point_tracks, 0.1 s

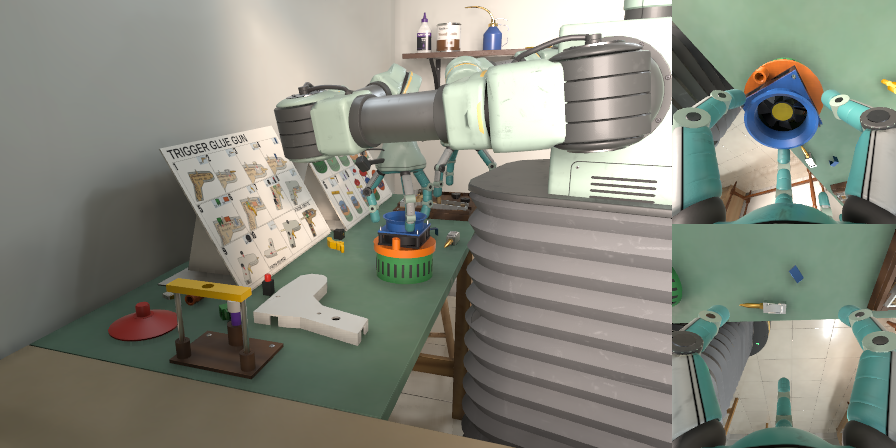R 282 -86 1231, 3 96 27, 80 -18 58, 131, tips 0 -73 146, 63 37 147, -64 36 147. L 128 -14 1039, 7 97 24, -91 -4 42, 95, tips 0 55 147, 48 -28 147, -49 -28 146. Base. Camera 385, -3 -96 -27
0: (461.3, 132.1, 1.198)
1: (436.4, 190.3, 1.188)
2: (480.6, 180.7, 1.274)
3: (0.000, -0.073, 0.146)
4: (0.063, 0.037, 0.147)
5: (-0.064, 0.036, 0.147)
10: (399.2, 153.4, 1.010)
11: (373.7, 214.8, 1.064)
12: (431.3, 216.9, 1.015)
13: (0.000, 0.055, 0.147)
14: (0.048, -0.028, 0.147)
15: (-0.049, -0.028, 0.146)
base: (0.000, 0.000, 0.000)

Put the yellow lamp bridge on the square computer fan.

0: (461.3, 132.1, 1.199)
1: (436.5, 190.2, 1.188)
2: (480.6, 180.7, 1.275)
10: (399.1, 136.9, 1.001)
11: (373.5, 199.7, 1.055)
12: (431.4, 201.0, 1.006)
15: (-0.049, -0.028, 0.147)
base: (0.000, 0.000, 0.001)
